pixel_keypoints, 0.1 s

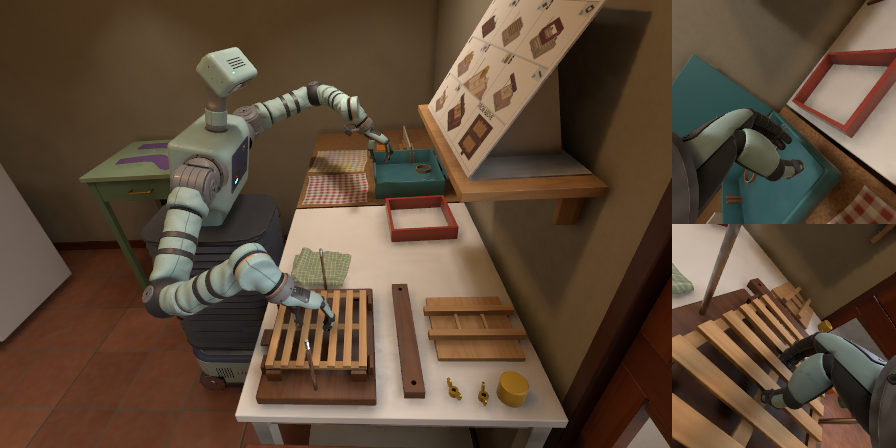R -50 219 780, 8 83 55, 99 -3 -10, 42, tips 13 12 105, 18 66 105, 3 66 105. L 156 -230 1263, 8 83 55, -98 -5 21, 26, tips 13 -20 105, 18 -58 105, 4 -59 106. Base. Camera 1455, -8 -83 -55

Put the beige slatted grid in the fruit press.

R471594511467653509487653511t501522495i500486497m500490498 L542353500534402501550403499t500500500i500500500m500500500 B500500500
